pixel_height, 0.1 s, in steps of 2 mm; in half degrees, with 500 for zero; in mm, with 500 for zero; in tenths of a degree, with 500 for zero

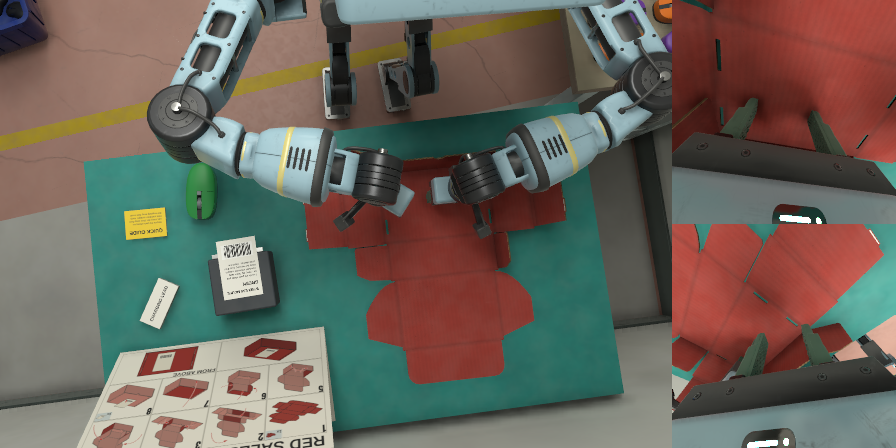R 98 970 118, 13 99 0, -84 11 53, 48. L 249 1054 128, 0 100 -1, -99 0 -10, 71. Base. Camera 1869, 1 100 7, 100 -1 0

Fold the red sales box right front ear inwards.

R378183454504518498495 L447196399501500501499 B500500500
